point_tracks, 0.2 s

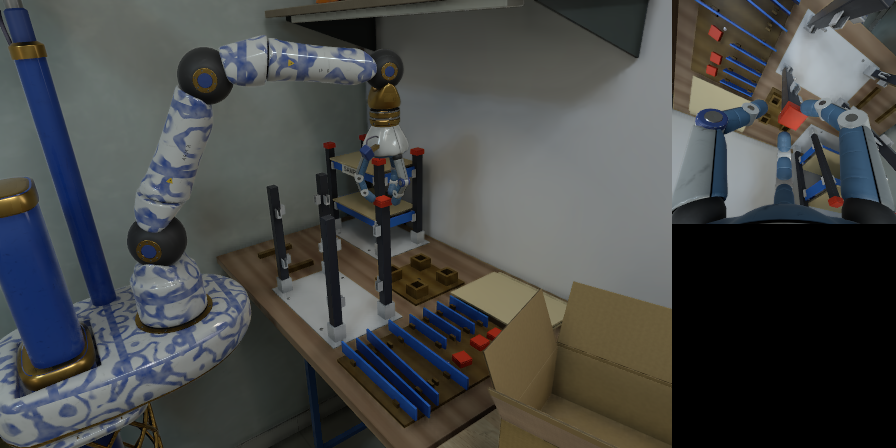R 106 -62 995, 6 91 41, -53 -31 79, 44, tips 0 -30 146, 26 15 146, -26 15 146. Base. Camera 649, -7 -92 -40
0: (384.2, 137.3, 0.946)
1: (395.0, 197.8, 0.970)
2: (376.1, 189.6, 1.020)
3: (0.000, -0.030, 0.146)
4: (0.026, 0.015, 0.146)
5: (-0.026, 0.015, 0.146)
base: (0.000, 0.000, 0.000)

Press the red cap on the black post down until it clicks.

0: (381.5, 132.0, 0.948)
1: (392.5, 192.6, 0.971)
2: (373.8, 184.8, 1.022)
4: (0.025, 0.016, 0.146)
5: (-0.026, 0.015, 0.147)
